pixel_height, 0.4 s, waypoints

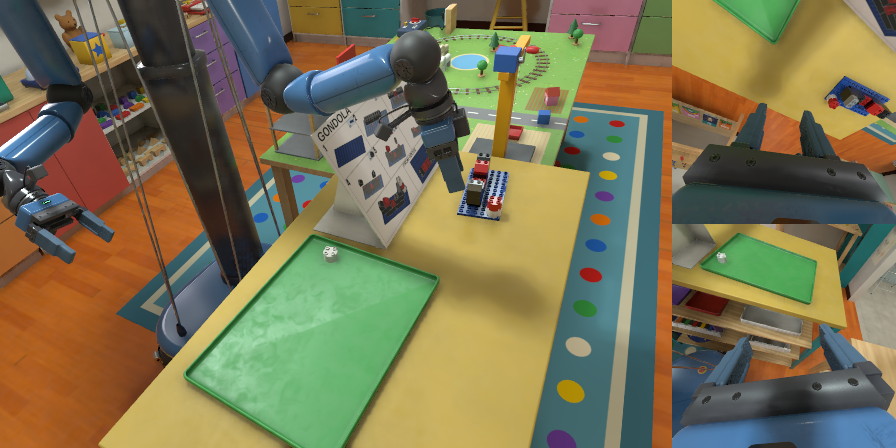R -551 543 652, 76 53 -38, -21 -35 -91, 94. L 155 476 669, 30 95 -6, 15 2 99, 48. Base. Camera 709, -8 64 76, 99 12 0

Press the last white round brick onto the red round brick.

R087243166 L406189235501471500500
